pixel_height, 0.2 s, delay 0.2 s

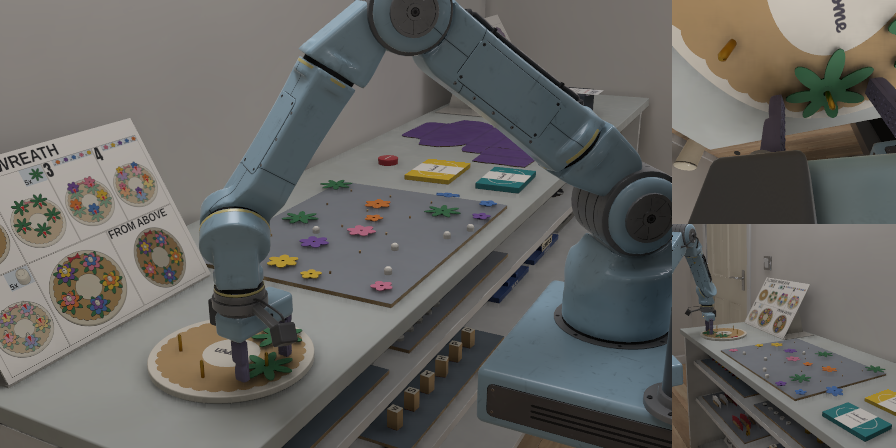R -131 533 937, 0 100 -1, 61 0 79, 72. Base. Camera 563, -1 34 94, 100 3 0

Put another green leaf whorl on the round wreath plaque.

R248322072500499500500
